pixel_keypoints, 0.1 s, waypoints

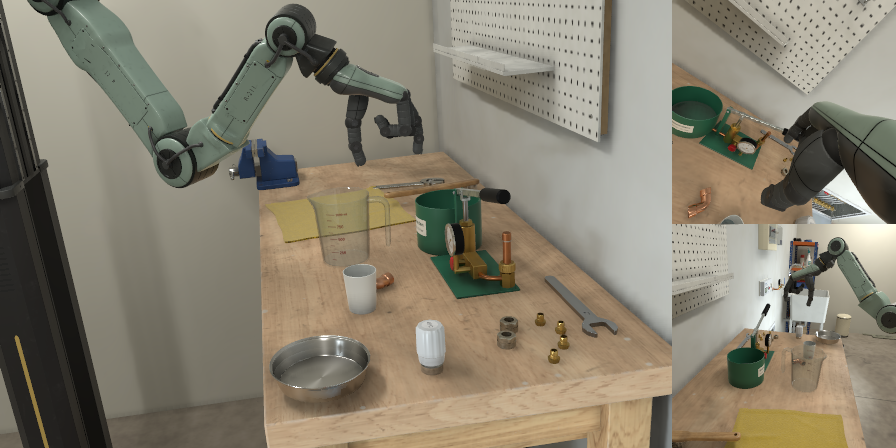R 93 -128 1202, 20 93 31, 98 -19 -5, 56, tips 20 4 149, 20 104 150, 8 53 89, -13 48 80. Camera 564, -9 -94 -33

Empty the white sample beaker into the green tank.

R516395514523497513551485508t500517500i500482500m500500500r500500500
